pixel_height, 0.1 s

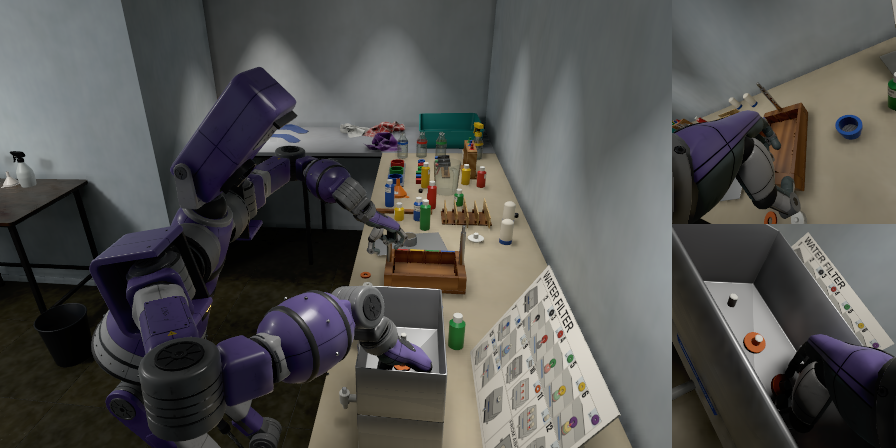R 90 652 634, -9 98 -15, 96 13 25, 16, tips 17 25 107, 17 68 107, 6 44 65, -10 42 58. L 116 661 1185, -1 100 0, -93 0 -36, 28, tips 16 -17 107, 16 -76 107, 6 -43 74, -10 -40 66. Base. Camera 818, -2 43 90, 100 4 0

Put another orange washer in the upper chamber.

R401395166500500500501t500499500m500500501r500500500 L384239192500496500501t500500500m500500499r500500499 B500500500
